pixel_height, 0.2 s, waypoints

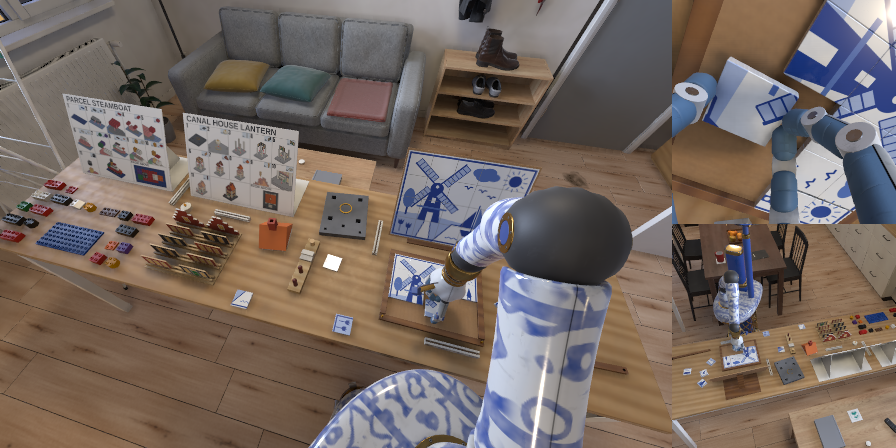R 284 749 286, 0 100 -1, 26 1 97, 33, tips 0 -59 149, 6 4 146, -6 4 146. Base. Head 45 54. Camera 789, 0 81 59, 100 0 0

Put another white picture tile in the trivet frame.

R435297037500500500485t500505501i495497497m505497498 B500500500
